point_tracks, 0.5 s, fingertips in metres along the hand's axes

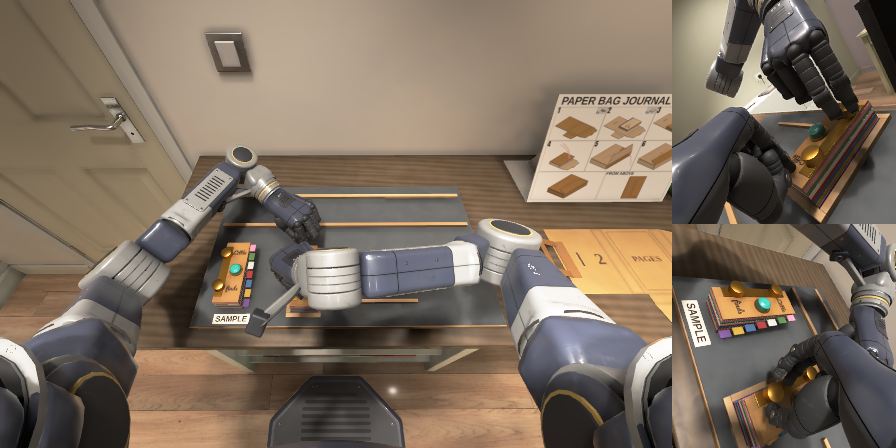R -86 124 543, 1 59 81, -64 -62 45, 26, tips 15 26 124, 24 68 126, 7 68 126, -10 40 65, -22 40 58. L -66 52 618, 36 79 49, -71 -10 70, 0, tips 21 -44 81, 17 -47 124, 6 -44 74, -10 -40 66, -22 -39 59. Base. Head 0 54. Camera 1479, 0 -59 -81
0: (282.4, 255.4, 0.445)
1: (299.1, 293.1, 0.532)
2: (285.9, 276.4, 0.553)
3 thumb: (0.015, 0.026, 0.124)
4 index: (0.024, 0.068, 0.126)
5 middle: (0.007, 0.068, 0.126)
6 ring: (-0.010, 0.040, 0.065)
7 little: (-0.022, 0.040, 0.058)
10: (282.0, 202.0, 0.559)
11: (303.4, 244.8, 0.625)
12: (308.9, 246.3, 0.611)
13 thumb: (0.021, -0.044, 0.081)
14 index: (0.017, -0.047, 0.124)
15 middle: (0.006, -0.044, 0.074)
16 ring: (-0.010, -0.040, 0.066)
17 little: (-0.022, -0.039, 0.059)
base: (0.000, 0.000, 0.000)
head: (-0.001, 0.944)

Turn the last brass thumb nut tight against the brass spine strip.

0: (283.0, 254.7, 0.445)
1: (303.9, 283.4, 0.543)
2: (280.7, 285.1, 0.541)
4 index: (0.024, 0.067, 0.126)
6 ring: (-0.010, 0.041, 0.066)
7 little: (-0.021, 0.039, 0.060)
10: (282.4, 202.8, 0.562)
11: (303.4, 245.4, 0.627)
12: (309.0, 246.9, 0.614)
13 thumb: (0.022, -0.044, 0.081)
14 index: (0.017, -0.046, 0.124)
15 middle: (0.006, -0.043, 0.074)
16 ring: (-0.010, -0.040, 0.067)
17 little: (-0.022, -0.038, 0.060)
